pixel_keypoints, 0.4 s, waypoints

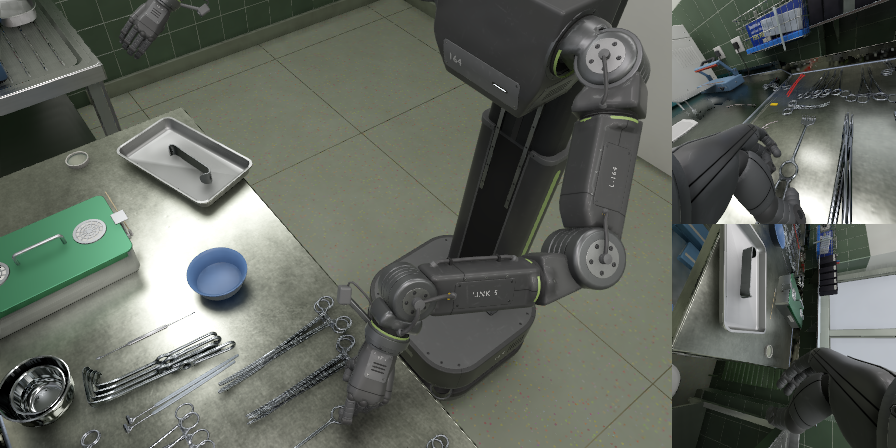R -444 -395 1224, -64 43 64, -16 74 -65, 24, tips 13 21 104, 17 58 105, 3 57 105, -11 58 102, -23 60 92. L 10 263 825, -37 57 74, 13 -75 65, 27, tips 13 -12 90, 13 -66 91, 5 -37 63, -8 -34 56, -18 -33 50. Camera 823, 0 -65 -76

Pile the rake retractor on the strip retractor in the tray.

R327185500306232498301245502t500500500m500500500r500500500l501500500 L535735497503753499500802495t500500500i500500500m500500500r500500500l500500500
